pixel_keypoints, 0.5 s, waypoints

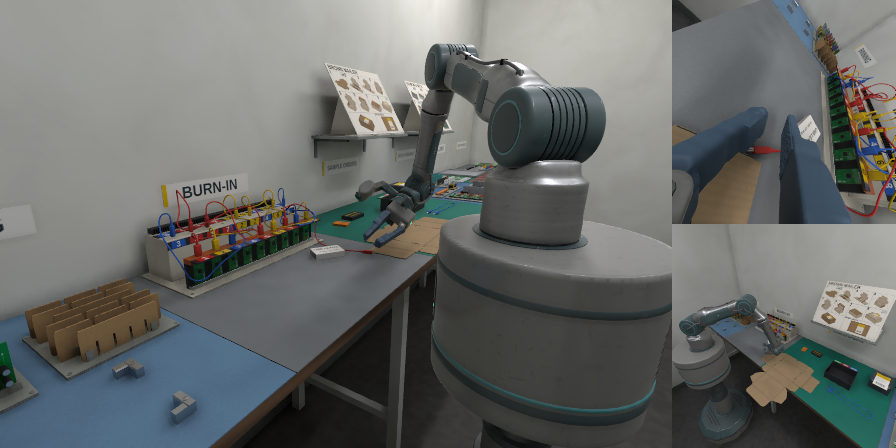R 97 36 1057, -68 61 -41, -73 -61 30, 22. Base. Camera 1177, 0 -96 -27

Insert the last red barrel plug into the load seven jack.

R570497456533522501530511523 B500500500
